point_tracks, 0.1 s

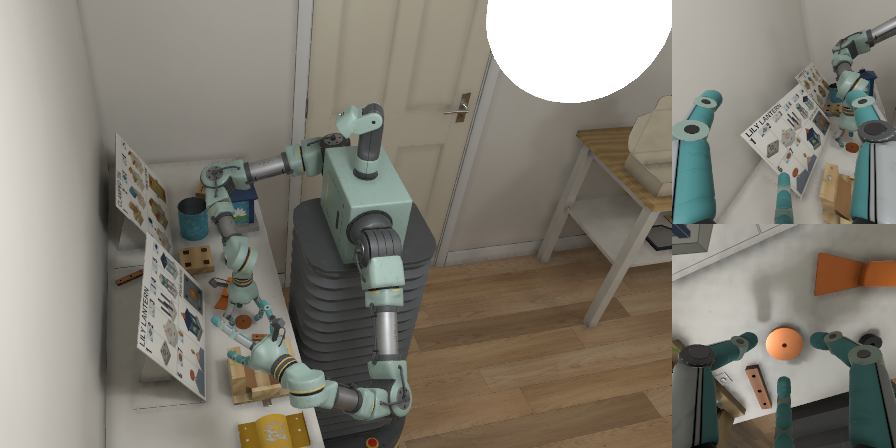R -285 277 1871, -9 75 65, 63 -46 62, 68, tips 0 -42 146, 36 21 147, -36 21 147. L -227 241 1420, -70 -46 54, 70 -58 42, 142, tips 0 82 147, 71 -41 147, -71 -41 147. Base. Camera 1491, 9 -76 -65
0: (241.7, 286.4, 1.793)
1: (231.5, 321.2, 1.844)
2: (252.3, 305.4, 1.899)
3: (0.000, -0.042, 0.146)
4: (0.036, 0.021, 0.147)
5: (-0.036, 0.021, 0.147)
10: (270.7, 356.0, 1.354)
11: (263.5, 304.3, 1.454)
12: (210.0, 349.3, 1.385)
13: (0.000, 0.082, 0.147)
14: (0.071, -0.041, 0.147)
15: (-0.071, -0.041, 0.147)
base: (0.000, 0.000, 0.000)

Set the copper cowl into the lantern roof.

0: (241.6, 286.1, 1.795)
1: (231.5, 320.9, 1.845)
2: (252.2, 305.1, 1.900)
5: (-0.035, 0.020, 0.147)
10: (270.7, 356.0, 1.354)
11: (263.5, 304.3, 1.454)
12: (210.0, 349.4, 1.385)
